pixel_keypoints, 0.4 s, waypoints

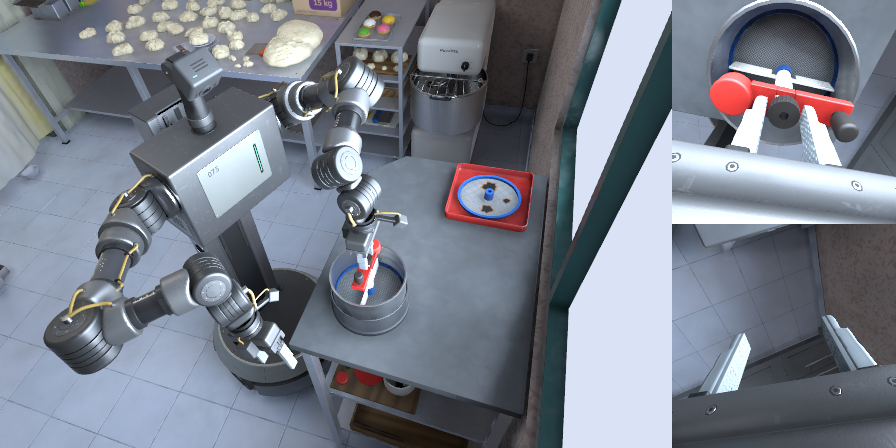R -134 306 1019, 39 72 57, 83 -2 -55, 75. L 72 81 1092, 11 66 74, -33 73 -60, 35. Camera 1066, -11 -66 -74

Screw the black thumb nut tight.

R414654500 L525500500535559501522539500
